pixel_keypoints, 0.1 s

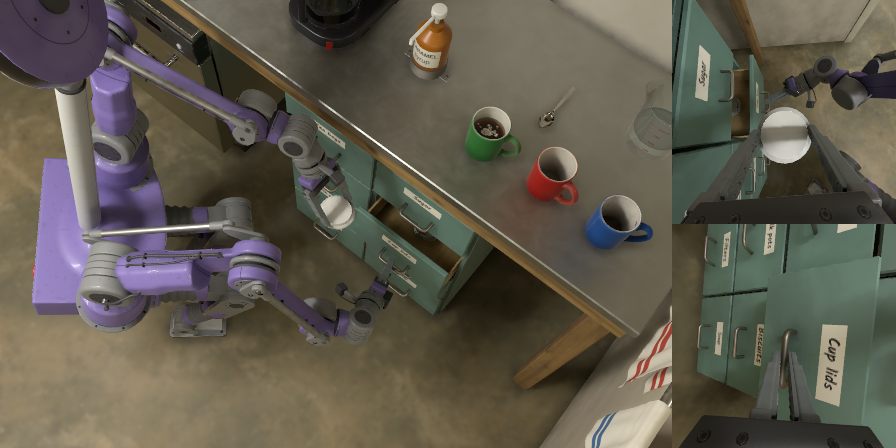R 140 110 1875, 36 -56 75, 31 -68 -66, 10. L 1 -35 1628, 33 61 73, -63 71 -31, 70. Camera 1827, 1 -39 -92

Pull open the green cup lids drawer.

R524627491539586490541579494 L481438524488506524510469521
